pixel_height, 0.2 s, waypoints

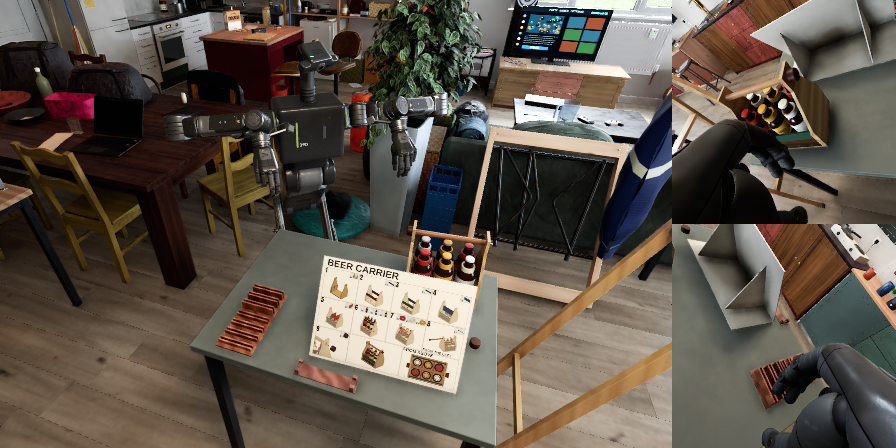R -205 681 1146, 0 100 0, 30 0 -95, 32, tips 15 23 125, 24 70 126, 6 70 125, -10 40 66, -22 40 60. L 236 681 1282, 0 100 0, -29 0 96, 37, tips 15 -21 125, 24 -73 125, 6 -72 125, -10 -40 66, -21 -39 59. Base. Camera 993, 1 59 81, 100 -1 0

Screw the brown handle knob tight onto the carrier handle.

R272187313500500500500t500500500i500499500m500500500r500500500l500500500 L397170312500500500501t500500500i500499500m500500501r500500498l500500499 B578601460
